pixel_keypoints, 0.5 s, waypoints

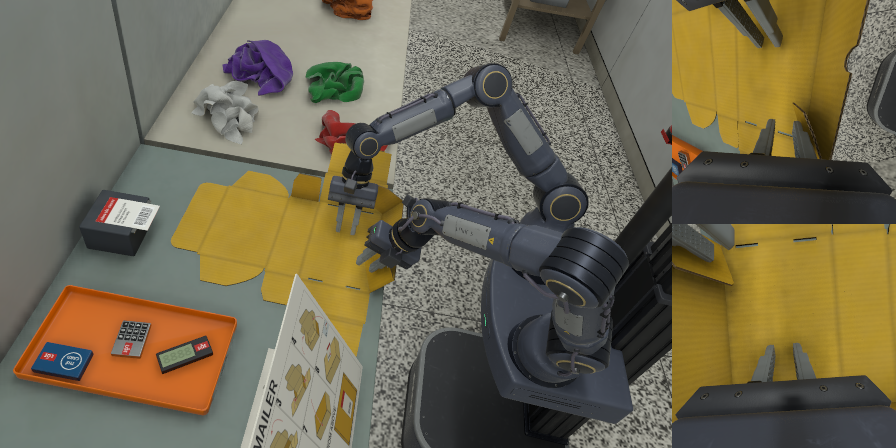R 25 9 1281, -17 88 44, -98 -20 3, 25. L 70 86 1163, -52 44 73, 83 48 30, 25. Base. Camera 958, 11 -67 -73

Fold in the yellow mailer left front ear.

R517443508517512509499507509 L567515520544562515526548514 B500500500
